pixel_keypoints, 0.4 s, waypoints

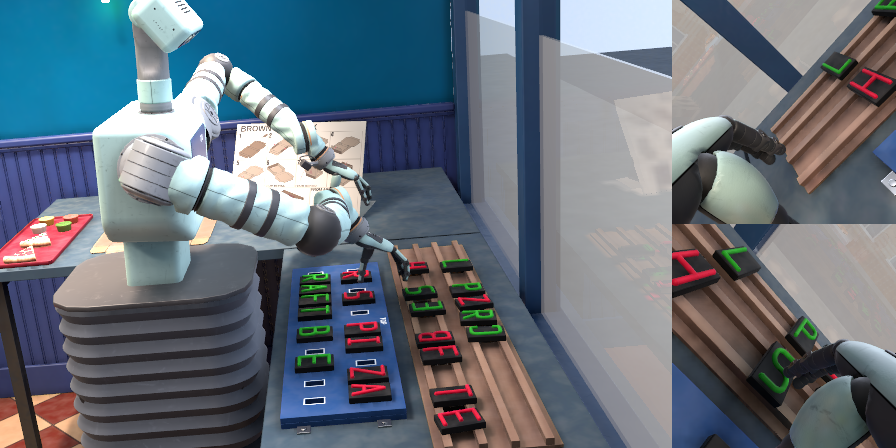R 104 118 1847, 8 95 29, 100 -9 1, 81, tips 12 -9 103, 18 88 104, 3 88 105. L 31 -53 2107, 9 95 30, -100 9 1, 81, tips 13 9 104, 18 -87 105, 3 -89 105. Base. Camera 743, -8 -95 -30

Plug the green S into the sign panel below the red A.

R579503502559582502604575503t500500500i500500500m500501500 L507399500t500500500i500499500m500499500 B500500500
